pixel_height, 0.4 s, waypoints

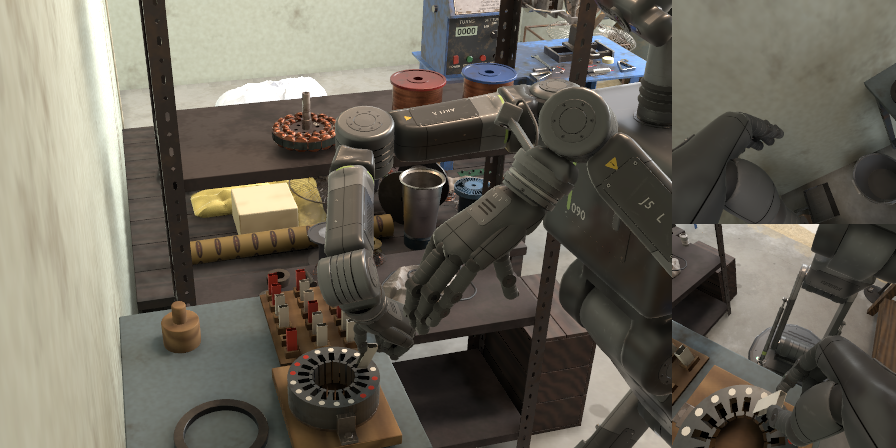R 56 838 1058, -28 92 26, 93 19 31, 5, tips 16 33 123, 16 60 125, 6 45 63, -10 43 56, -22 42 51. L 136 532 751, 0 100 0, 94 0 34, 96, tips 15 12 123, 21 -106 124, 4 -106 125, -13 -107 122, -28 -104 102. Camera 964, 0 50 86, 100 0 0

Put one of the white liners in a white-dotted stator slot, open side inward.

R372350116500500501495t501508497i502493498m500500500r500500500l501499501 L462299431
